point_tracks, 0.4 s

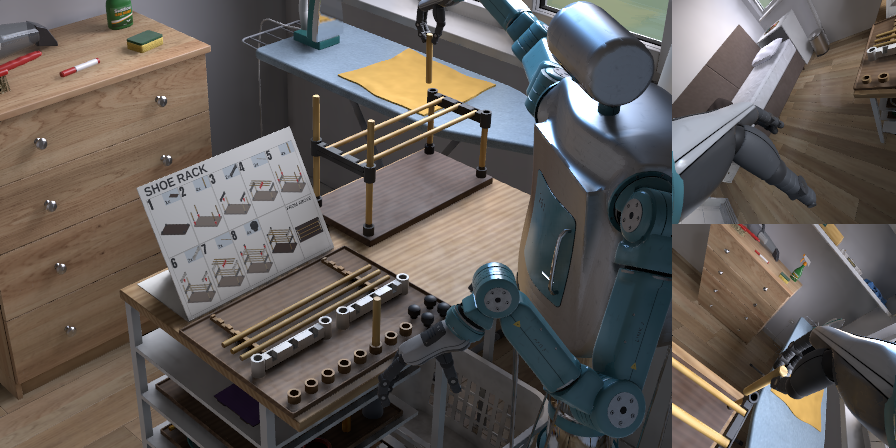R 237 -465 2688, 0 86 51, -69 -37 62, 6, tips 15 36 124, 23 61 125, 6 54 125. L 136 268 1727, 0 85 52, 98 -9 15, 96, tips 15 12 123, 21 -106 124, 4 -106 125. Base. Camera 1362, 0 -85 -52
0: (432.4, -9.7, 2.627)
1: (434.0, 38.4, 2.680)
2: (426.1, 35.6, 2.696)
3: (0.015, 0.036, 0.124)
4: (0.023, 0.061, 0.125)
5: (0.006, 0.054, 0.125)
10: (422.8, 329.7, 1.665)
11: (454.5, 385.6, 1.736)
12: (384.1, 393.7, 1.719)
13: (0.015, 0.012, 0.123)
14: (0.021, -0.106, 0.124)
15: (0.004, -0.106, 0.125)
base: (0.000, 0.000, 0.000)

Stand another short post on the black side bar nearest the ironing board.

0: (436.0, -6.2, 2.657)
1: (436.5, 40.8, 2.713)
2: (431.1, 38.5, 2.726)
3: (0.015, 0.045, 0.122)
4: (0.022, 0.053, 0.123)
5: (0.006, 0.053, 0.124)
10: (422.8, 329.8, 1.665)
11: (454.5, 385.7, 1.736)
12: (384.2, 393.8, 1.719)
